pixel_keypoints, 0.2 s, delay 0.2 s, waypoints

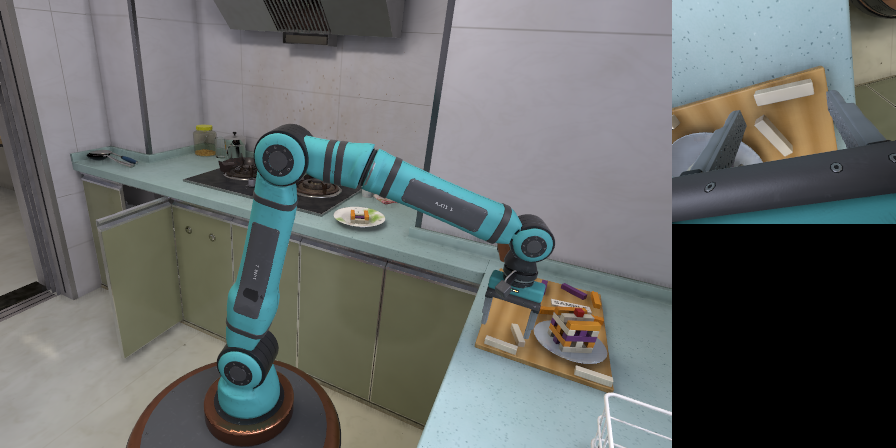R 394 235 961, -6 92 39, -86 -25 45, 83. Base. Camera 1030, 6 -92 -39

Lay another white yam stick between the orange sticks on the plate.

R678586503690665503644641503 B500500500
